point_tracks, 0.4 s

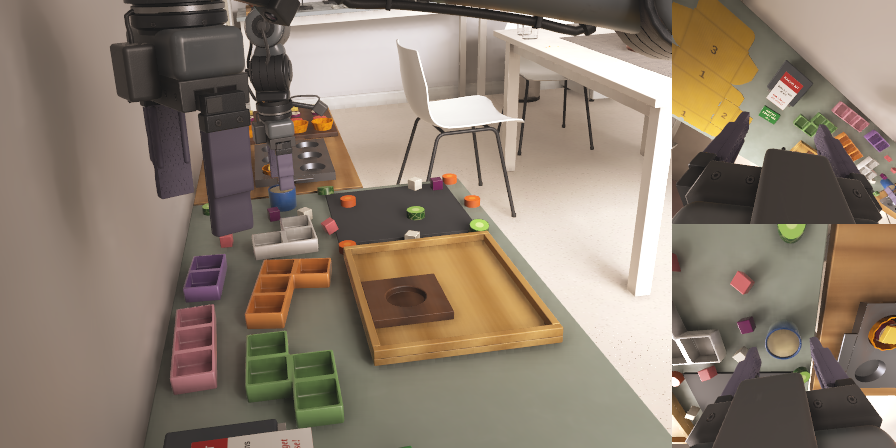R -107 -93 1326, 7 91 41, -29 -38 88, 71. L -101 -20 499, 4 93 36, -56 -28 78, 94. Base. Camera 517, -7 -91 -41
0: (274.7, 116.9, 1.277)
1: (286.1, 183.3, 1.286)
2: (276.0, 168.9, 1.366)
10: (180.1, 28.7, 0.455)
11: (171.2, 178.4, 0.543)
12: (233.5, 216.2, 0.454)
base: (0.000, 0.000, 0.000)

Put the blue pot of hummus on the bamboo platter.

0: (276.1, 130.8, 1.288)
1: (287.3, 196.5, 1.297)
2: (277.2, 181.4, 1.377)
10: (180.0, 28.6, 0.455)
11: (171.1, 178.3, 0.543)
12: (233.4, 216.2, 0.454)
